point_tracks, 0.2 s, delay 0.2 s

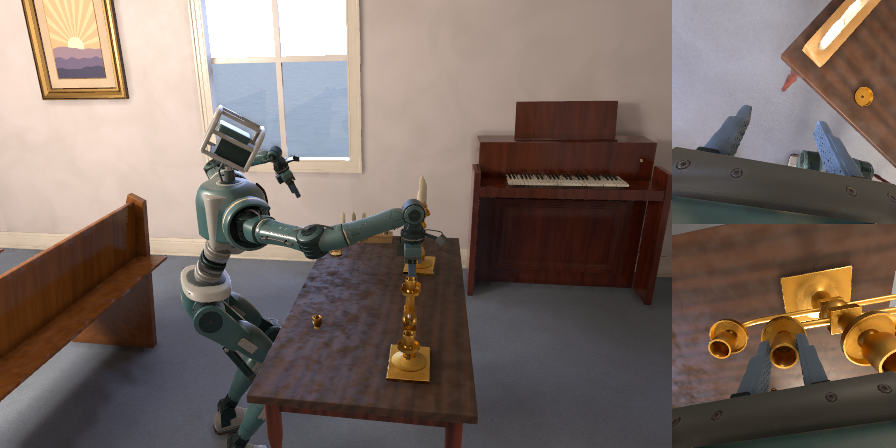R 222 161 1553, 3 94 34, -11 34 -93, 29. L -188 -145 2445, 42 80 44, 34 31 -89, 73. Base. Camera 930, -3 -94 -34
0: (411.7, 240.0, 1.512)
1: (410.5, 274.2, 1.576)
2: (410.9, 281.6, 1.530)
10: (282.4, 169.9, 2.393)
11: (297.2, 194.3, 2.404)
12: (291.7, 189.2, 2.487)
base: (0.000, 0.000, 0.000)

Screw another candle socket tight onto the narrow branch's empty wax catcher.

0: (411.6, 239.9, 1.513)
1: (413.3, 277.0, 1.558)
2: (408.0, 278.8, 1.548)
10: (282.5, 169.9, 2.393)
11: (297.3, 194.3, 2.404)
12: (291.7, 189.2, 2.487)
